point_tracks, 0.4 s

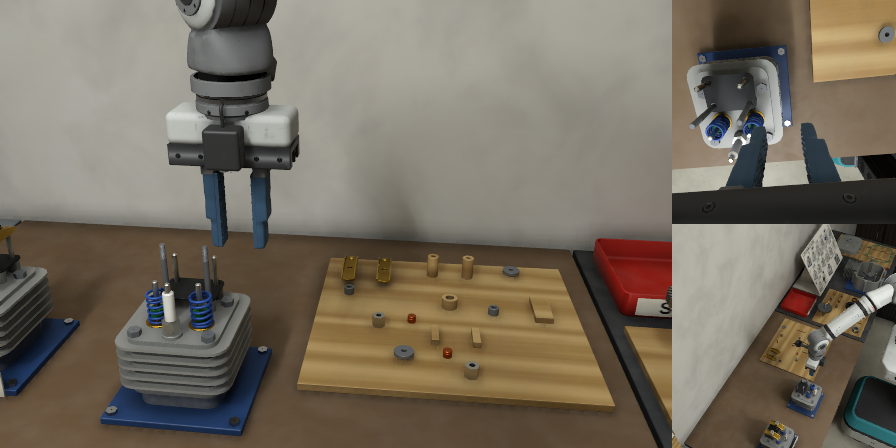R -92 8 647, 0 92 40, 99 5 -11, 29. Base. Camera 450, 0 -92 -40
0: (231.8, 108.6, 0.599)
1: (214.4, 230.2, 0.649)
2: (264.3, 232.9, 0.644)
base: (0.000, 0.000, 0.000)

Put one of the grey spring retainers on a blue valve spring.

0: (329.7, 154.6, 0.643)
1: (305.1, 265.2, 0.694)
2: (355.5, 268.0, 0.688)
